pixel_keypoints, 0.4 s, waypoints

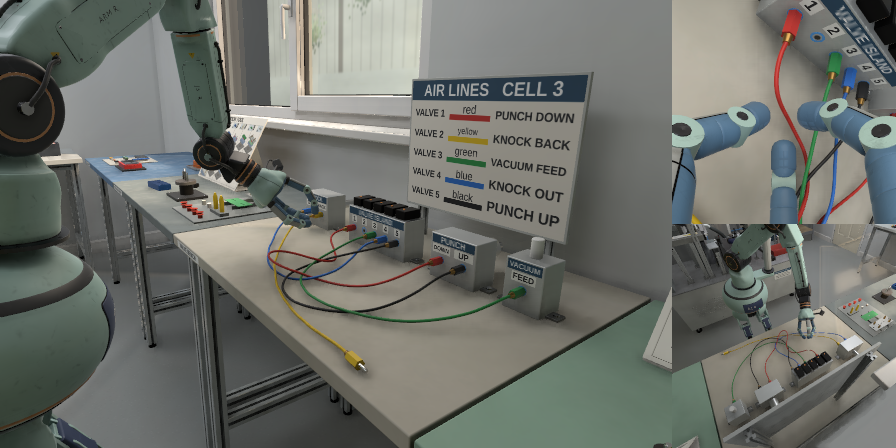R -65 -18 1024, 77 56 30, 44 -13 -89, 22, tips 0 -19 147, 16 9 147, -17 9 147. Base. Camera 349, 0 -96 -28

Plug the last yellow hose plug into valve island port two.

R434457387479517360480514341t500500500i500500500m499500500 B500500500
